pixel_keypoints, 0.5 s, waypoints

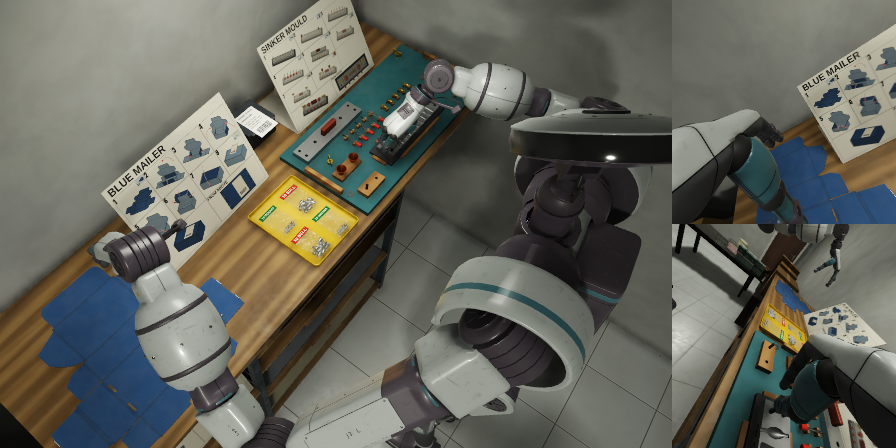R 162 -234 1642, -20 46 87, -77 48 -43, 4, tips 21 41 153, 24 76 155, 9 56 80. L -443 104 1195, -3 54 84, 86 45 -26, 119, tips 21 13 152, 30 -130 154, 6 -130 154. Base. Camera 1342, 3 -54 -84

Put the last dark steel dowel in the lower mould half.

R544389460534423462531426464t500499500i500499500m499499513 L281528500322593500274548500 B500500500
